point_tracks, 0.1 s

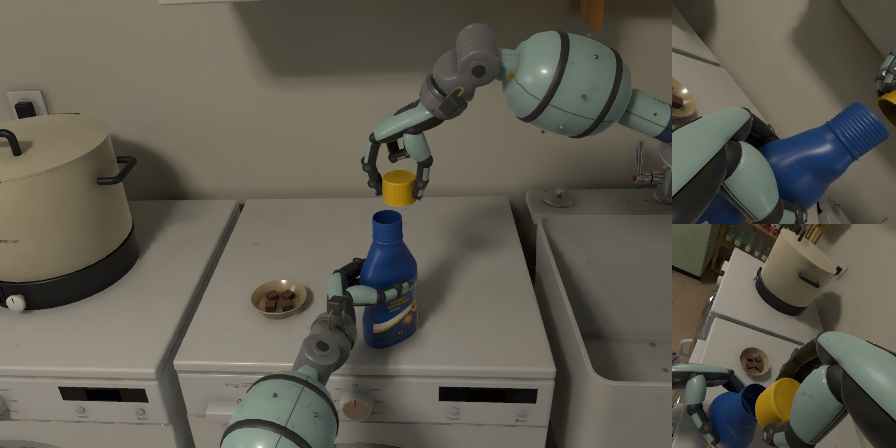R 90 -53 910, 7 86 50, -87 -19 45, 41, tips 16 18 124, 24 73 125, 7 75 125, -10 43 56. L 83 80 979, 85 -25 46, 52 40 -75, 49, tips 15 -14 125, 21 -77 125, 4 -77 125, -13 -77 122. Camera 687, -7 -86 -51
0: (395.2, 106.8, 0.850)
1: (417.1, 189.7, 0.896)
2: (378.3, 182.9, 0.923)
3: (0.016, 0.018, 0.124)
4: (0.024, 0.073, 0.125)
5: (0.007, 0.075, 0.125)
6: (-0.010, 0.043, 0.056)
10: (321.7, 297.8, 0.924)
11: (401.7, 284.8, 0.953)
12: (375.9, 264.3, 1.004)
13: (0.015, -0.014, 0.125)
14: (0.021, -0.077, 0.125)
15: (0.004, -0.077, 0.125)
16: (-0.013, -0.077, 0.122)

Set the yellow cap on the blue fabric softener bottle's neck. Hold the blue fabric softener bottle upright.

0: (391.0, 108.3, 0.849)
1: (407.9, 190.3, 0.899)
2: (378.5, 184.9, 0.919)
3: (0.018, 0.051, 0.114)
4: (0.022, 0.057, 0.121)
5: (0.006, 0.057, 0.119)
10: (321.9, 298.1, 0.925)
11: (398.9, 282.8, 0.959)
12: (378.8, 266.8, 0.999)
13: (0.018, -0.049, 0.115)
14: (0.020, -0.056, 0.121)
15: (0.004, -0.067, 0.123)
16: (-0.012, -0.072, 0.121)
